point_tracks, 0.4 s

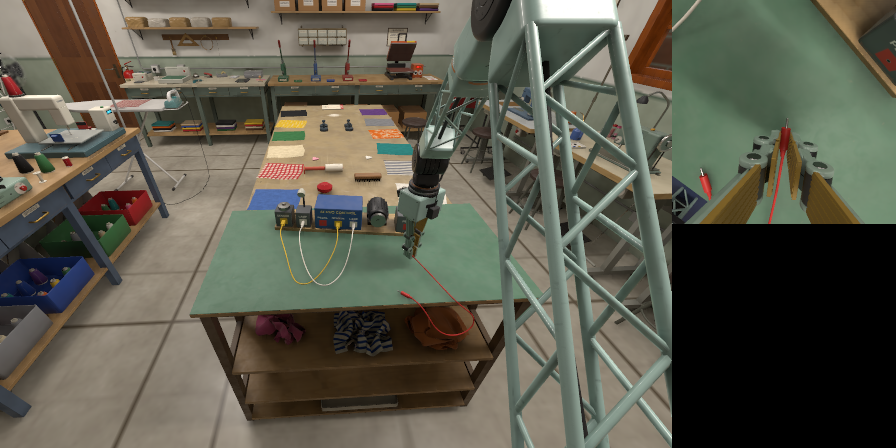R 261 93 999, -1 82 58, 82 -33 47, 10. Base. Camera 733, 0 -80 -59
0: (415.6, 221.4, 0.930)
1: (406.7, 251.2, 0.992)
2: (412.8, 248.0, 1.006)
base: (0.000, 0.000, 0.000)

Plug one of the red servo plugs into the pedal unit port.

0: (414.8, 208.7, 0.986)
1: (406.7, 235.9, 1.057)
2: (411.9, 235.5, 1.058)
